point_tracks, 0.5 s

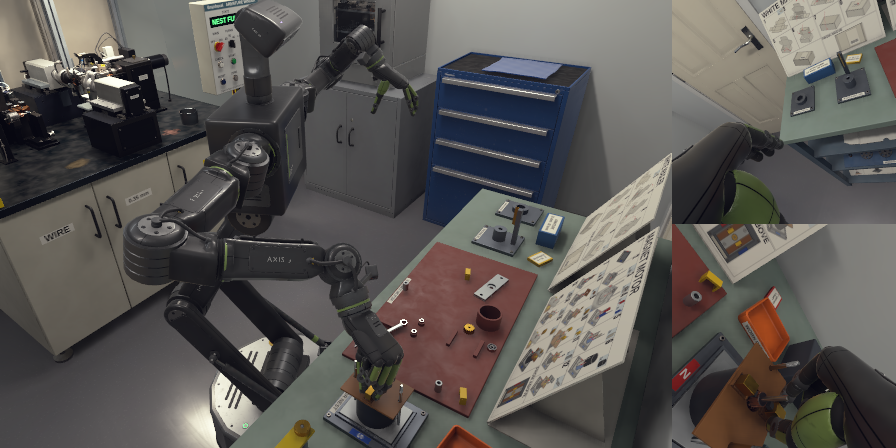R 60 283 809, -20 95 22, 83 29 -48, 1, tips 16 35 125, 16 58 126, 7 44 67, -10 42 60, -21 41 54. L 172 -338 1413, 1 85 53, -99 -7 13, 96, tips 15 12 123, 21 -106 124, 4 -106 125, -13 -107 122, -28 -104 102. Base. Camera 775, -1 -85 -53
0: (385.8, 324.8, 0.782)
1: (364.6, 385.7, 0.814)
2: (375.4, 391.3, 0.803)
3: (0.016, 0.035, 0.125)
4: (0.016, 0.058, 0.126)
5: (0.007, 0.044, 0.067)
6: (-0.010, 0.042, 0.060)
7: (-0.021, 0.041, 0.054)
10: (394.8, 69.0, 1.349)
11: (373.1, 109.2, 1.420)
12: (412.1, 110.7, 1.405)
13: (0.015, 0.012, 0.123)
14: (0.021, -0.106, 0.124)
15: (0.004, -0.106, 0.125)
16: (-0.013, -0.107, 0.122)
17: (-0.028, -0.104, 0.102)
base: (0.000, 0.000, 0.000)

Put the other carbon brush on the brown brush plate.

0: (385.6, 326.9, 0.786)
1: (364.8, 387.5, 0.817)
2: (374.9, 392.8, 0.807)
3: (0.017, 0.041, 0.123)
4: (0.017, 0.052, 0.124)
5: (0.006, 0.044, 0.066)
6: (-0.010, 0.042, 0.059)
7: (-0.021, 0.040, 0.054)
10: (394.7, 69.0, 1.348)
11: (373.0, 109.1, 1.420)
12: (412.0, 110.7, 1.405)
